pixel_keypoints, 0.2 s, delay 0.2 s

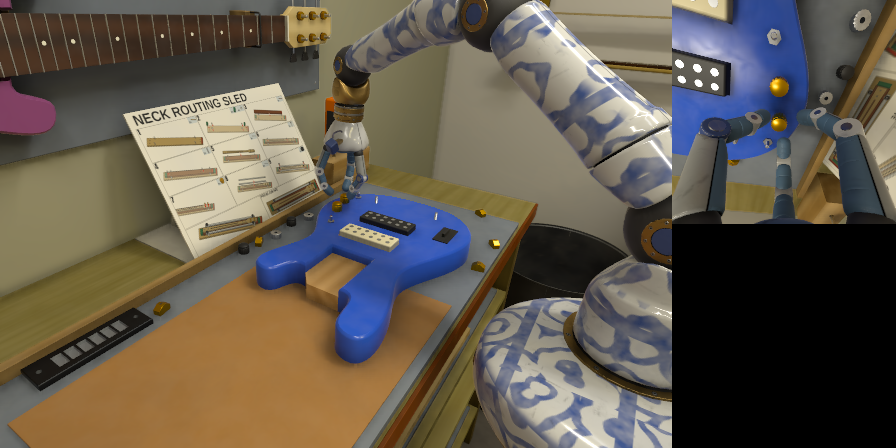R 14 -75 958, -7 90 43, -65 -37 66, 36, tips 0 -26 146, 22 13 147, -22 13 147. Base. Camera 459, 3 -89 -45

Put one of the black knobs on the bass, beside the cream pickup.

R503363489493454483490435501t500501500i500500500m500500500
